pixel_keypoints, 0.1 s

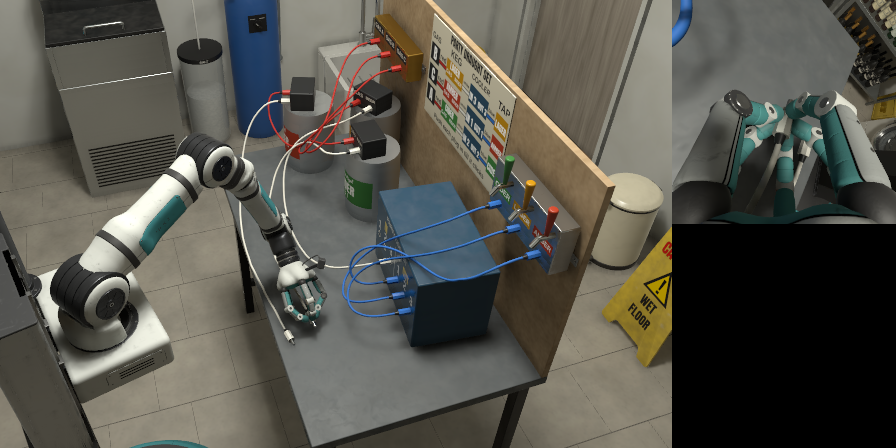R -67 244 1804, 36 93 -11, -93 36 -3, 12, tips 0 -14 141, 16 -6 143, 8 11 140, -7 12 141, -13 -6 141. Base. Camera 1452, 0 -74 -68

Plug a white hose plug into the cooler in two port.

R451562490474622491468627490t500515490i472510478m485480483r514478482l524511481 B500500500
